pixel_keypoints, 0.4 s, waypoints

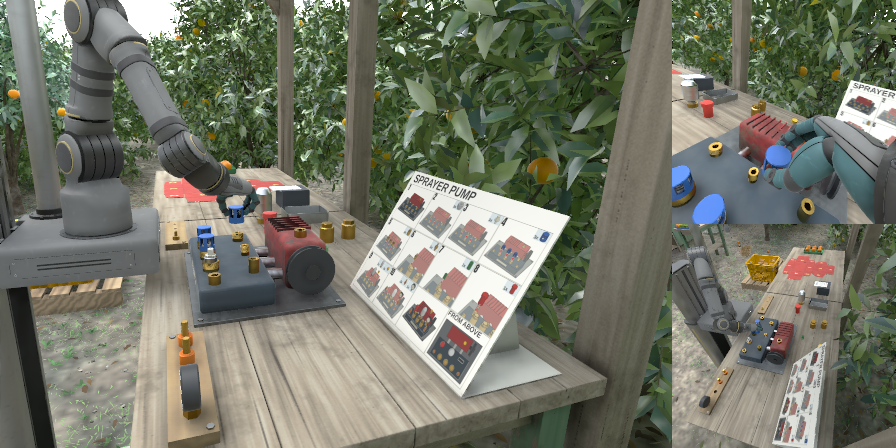R -214 -29 950, -21 64 74, 88 -21 43, 26, tips 13 20 104, 21 59 105, 6 59 105. Base. Camera 412, 3 -96 -27

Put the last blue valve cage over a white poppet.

R375450460365513466380508461t501514496i499493498m500494498 B500500500
